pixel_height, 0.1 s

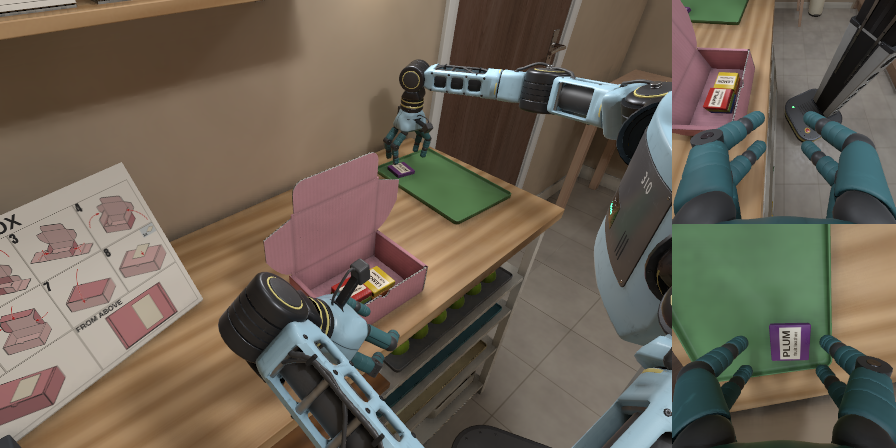R 202 597 1097, 0 100 0, -90 0 -44, 74, tips 19 -45 131, 19 45 131, -19 45 131, -19 -45 131. L 51 494 388, 54 70 46, 65 0 -76, 40, tips 19 28 131, 19 -28 131, -19 -28 131, -19 28 131. Base. Camera 659, 0 61 79, 100 -1 0

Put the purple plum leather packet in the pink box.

R403156054500499500496t500503500i500497500m500497500r500503500 L368333166500500500501i500500500m500500500r500500500 B500500500
